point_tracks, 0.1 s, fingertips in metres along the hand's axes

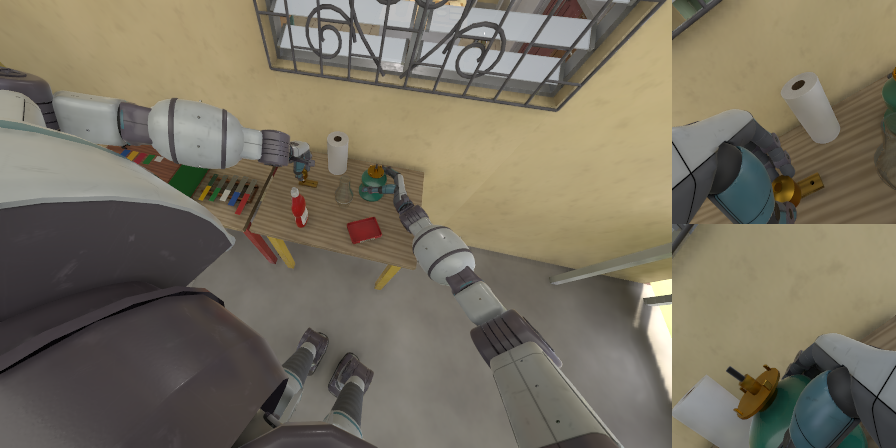R 159 -191 939, -81 -34 47, 54 -75 39, 99, tips 21 -9 153, 29 111 155, 6 109 155. L -124 -197 844, 0 45 89, -17 88 -45, 29, tips 17 -33 153, 34 -80 154, 9 -84 154. Base. Camera 834, 0 -45 -89
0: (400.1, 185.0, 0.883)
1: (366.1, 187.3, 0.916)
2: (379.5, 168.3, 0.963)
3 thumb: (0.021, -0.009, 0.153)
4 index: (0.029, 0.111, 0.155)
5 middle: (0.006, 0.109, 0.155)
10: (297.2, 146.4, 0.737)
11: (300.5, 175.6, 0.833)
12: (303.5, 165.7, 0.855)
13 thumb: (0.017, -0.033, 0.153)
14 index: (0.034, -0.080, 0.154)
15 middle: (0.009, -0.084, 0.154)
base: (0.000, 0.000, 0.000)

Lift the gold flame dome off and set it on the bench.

0: (400.4, 184.9, 0.883)
1: (367.2, 185.9, 0.919)
2: (378.9, 169.3, 0.960)
3 thumb: (0.023, 0.025, 0.157)
4 index: (0.029, 0.081, 0.153)
5 middle: (0.006, 0.095, 0.154)
10: (282.9, 153.7, 0.761)
11: (287.5, 179.8, 0.860)
12: (291.5, 173.3, 0.875)
13 thumb: (0.019, -0.049, 0.149)
14 index: (0.032, -0.070, 0.151)
15 middle: (0.009, -0.078, 0.152)
